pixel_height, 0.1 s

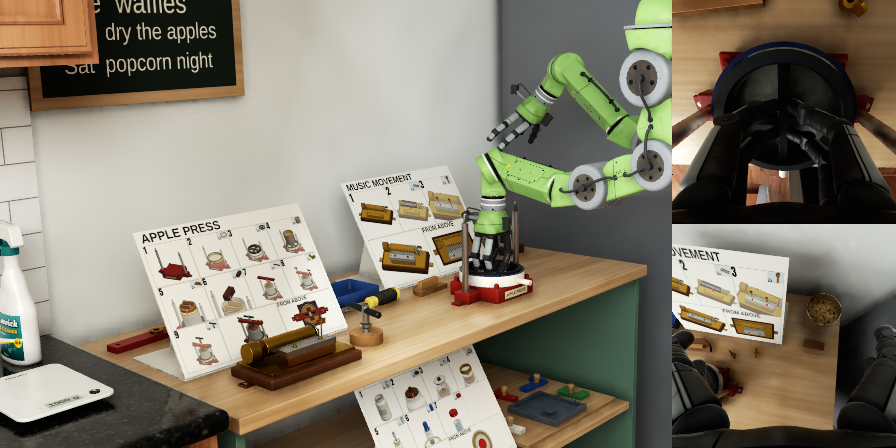R 457 258 2437, -52 77 37, 58 0 81, 126, tips 19 -98 129, 18 99 131, -18 98 131, -18 -99 131. L 359 532 2135, -2 100 1, 73 1 68, 5, tips 18 9 146, 18 -11 146, -18 -11 145, -18 10 145. Base. Camera 592, -1 19 98, 100 4 0

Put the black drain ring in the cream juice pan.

R508142335t500501501i500501499m500500500r500500500 L491270055501500500495t500465476i500547464m500544466r500457467 B500500500
